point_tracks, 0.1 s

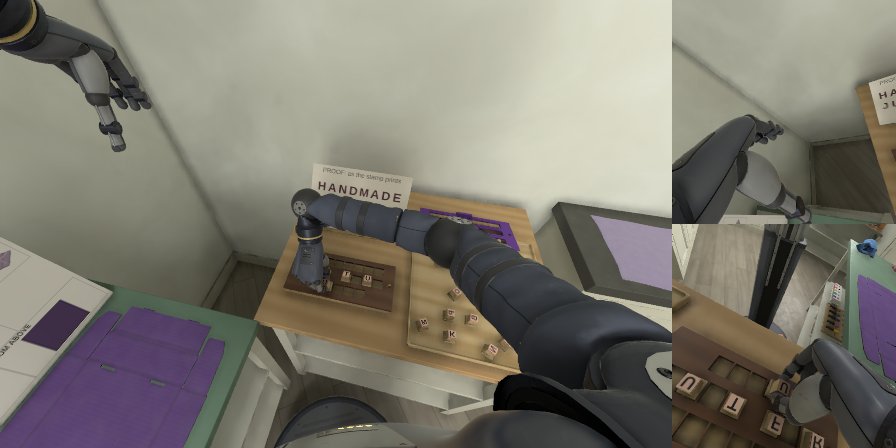R -28 155 676, 24 58 78, -23 81 -54, 5, tips 15 32 123, 16 60 124, 7 45 63, -10 43 56, -22 42 51. L -300 -151 375, 0 64 77, 21 75 -63, 96, tips 15 12 123, 21 -106 124, 4 -106 125, -13 -107 122, -28 -104 102. Base. Camera 666, 0 -64 -77
0: (309.7, 260.6, 0.583)
1: (325.5, 277.8, 0.683)
2: (323.1, 286.7, 0.669)
3: (0.015, 0.032, 0.123)
4: (0.016, 0.060, 0.124)
5: (0.007, 0.045, 0.063)
6: (-0.010, 0.043, 0.056)
7: (-0.022, 0.042, 0.051)
10: (61.5, 15.1, 0.283)
11: (115.7, 141.0, 0.339)
12: (139.2, 100.9, 0.412)
13: (0.015, 0.012, 0.123)
14: (0.021, -0.106, 0.124)
15: (0.004, -0.106, 0.125)
16: (-0.013, -0.107, 0.122)
17: (-0.028, -0.104, 0.102)
base: (0.000, 0.000, 0.000)

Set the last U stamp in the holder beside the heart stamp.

0: (313.4, 260.2, 0.586)
1: (325.7, 278.9, 0.685)
2: (323.7, 286.0, 0.674)
3: (0.016, 0.046, 0.119)
4: (0.018, 0.046, 0.119)
6: (-0.010, 0.042, 0.057)
7: (-0.021, 0.041, 0.051)
10: (61.6, 14.9, 0.283)
11: (115.8, 141.0, 0.339)
12: (139.3, 100.9, 0.412)
